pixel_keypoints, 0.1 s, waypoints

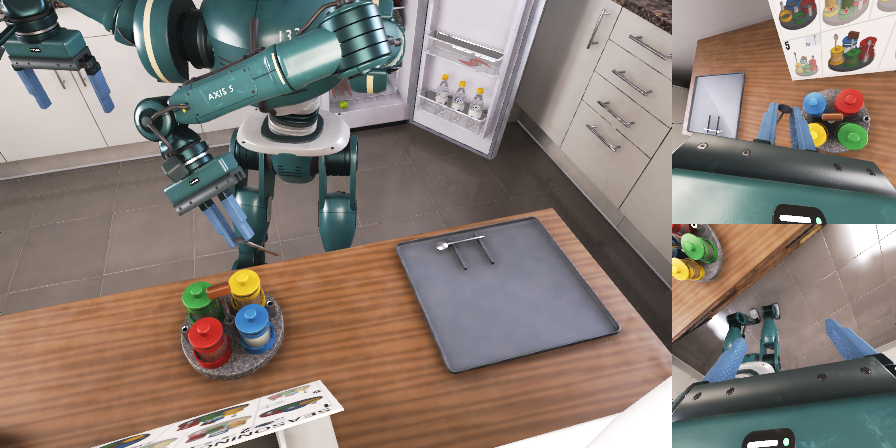R -458 -213 766, 2 68 73, -99 -8 10, 110. L -153 18 692, 49 84 23, -86 43 29, 18. Base. Camera 785, -2 -68 -73

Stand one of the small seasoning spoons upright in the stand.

R205217501275322501206316501 L331412478367520463378511475 B500500500
